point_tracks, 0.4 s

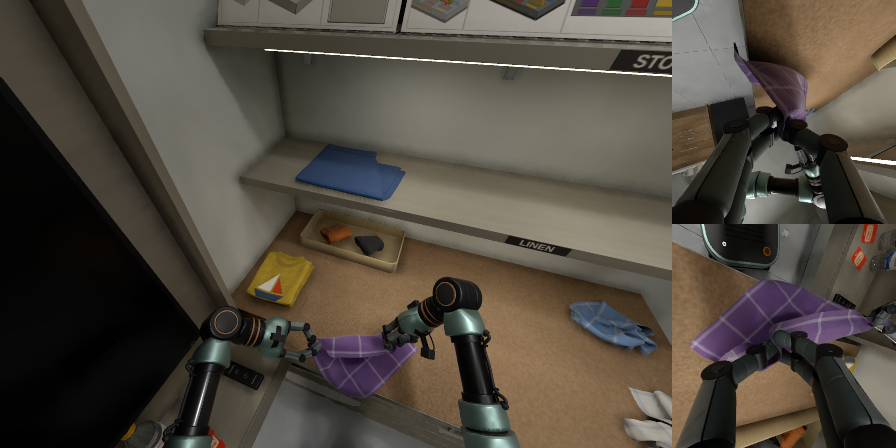R 135 302 649, -47 67 57, -88 -30 -37, 0, tips 0 -15 143, 12 -3 144, -12 -4 145. L -55 306 642, 81 38 45, 18 -88 43, 0, tips 0 1 144, 12 -3 148, -12 -1 146. Base. Head 0 42. Camera 1619, 0 -74 -67
0: (418.7, 319.8, 0.581)
1: (390.8, 341.4, 0.653)
2: (384.5, 340.4, 0.646)
3: (0.000, -0.015, 0.143)
4: (0.012, -0.003, 0.144)
5: (-0.012, -0.004, 0.145)
10: (269.9, 335.0, 0.588)
11: (314.3, 339.4, 0.647)
12: (312.7, 348.0, 0.638)
13: (0.000, 0.001, 0.144)
14: (0.012, -0.003, 0.148)
15: (-0.012, -0.001, 0.146)
base: (0.000, 0.000, 0.000)
head: (0.001, 0.734)

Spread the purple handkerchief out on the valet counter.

0: (425.5, 328.3, 0.553)
1: (392.2, 347.9, 0.625)
2: (386.0, 346.1, 0.618)
3: (0.000, 0.004, 0.134)
4: (0.012, -0.017, 0.136)
5: (-0.012, -0.019, 0.135)
10: (264.1, 334.7, 0.573)
11: (310.0, 337.7, 0.634)
12: (308.5, 346.5, 0.625)
13: (0.000, -0.022, 0.129)
14: (0.012, 0.020, 0.135)
15: (-0.012, 0.018, 0.135)
